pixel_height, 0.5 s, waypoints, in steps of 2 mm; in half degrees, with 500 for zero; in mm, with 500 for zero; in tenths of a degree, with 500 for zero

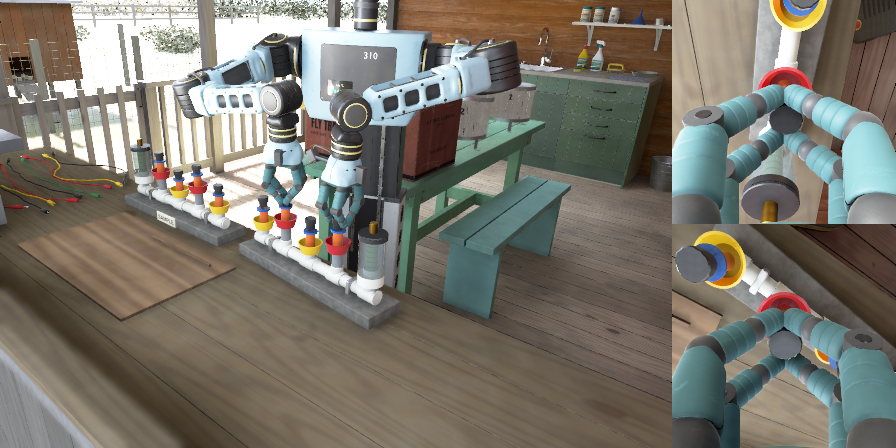R -103 407 1079, 1 100 9, 99 0 -15, 0, tips 19 -7 129, 19 7 130, -19 7 130, -19 -6 129. L 16 406 954, -7 100 5, 62 0 79, 0, tips 19 7 129, 19 -6 129, -19 -6 129, -19 6 129. Base. Camera 1465, 1 40 92, 100 -3 0

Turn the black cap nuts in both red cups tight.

R285194529500345500519t500489502i500511501m500510502r500488502 L338217530500344500519t500511503i500489502m500490502r500511502 B500500500
